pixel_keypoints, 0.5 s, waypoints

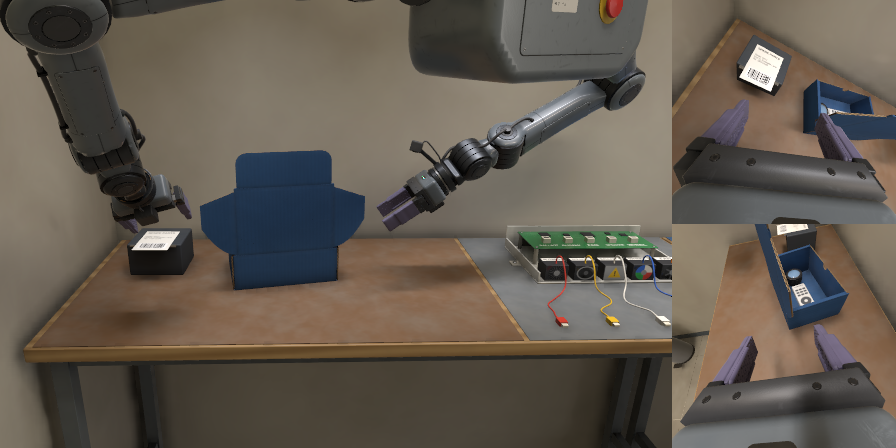R 109 -18 1166, -82 55 15, -6 -35 94, 80. L -340 -12 1057, 1 35 94, 96 -26 9, 94. Base. Camera 522, 1 -94 -33

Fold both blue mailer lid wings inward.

R595429465549489464543467467 L305455509354480508297503508 B500500500
